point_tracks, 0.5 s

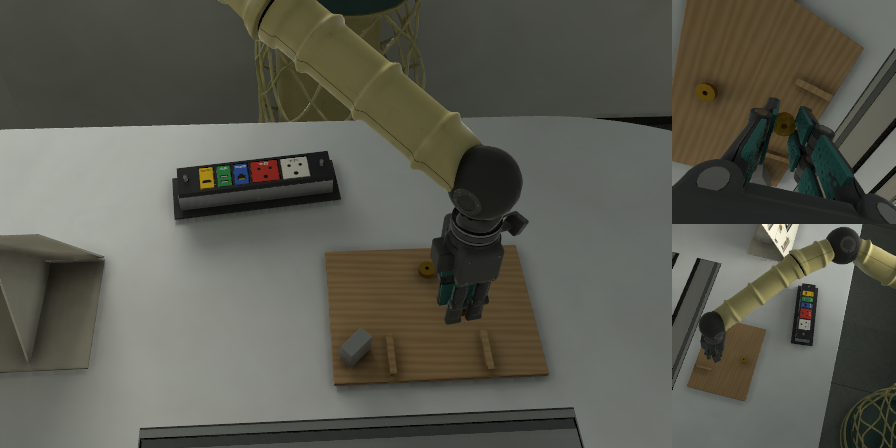R 173 109 1031, 0 68 73, 22 71 -66, 22. Base. Camera 969, 2 -61 -79
0: (470.5, 244.3, 0.943)
1: (453.9, 289.3, 1.045)
2: (463.9, 312.8, 1.017)
base: (0.000, 0.000, 0.000)

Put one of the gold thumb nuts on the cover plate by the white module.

0: (405.8, 152.1, 0.995)
1: (403.0, 225.7, 1.063)
2: (420.3, 231.8, 1.043)
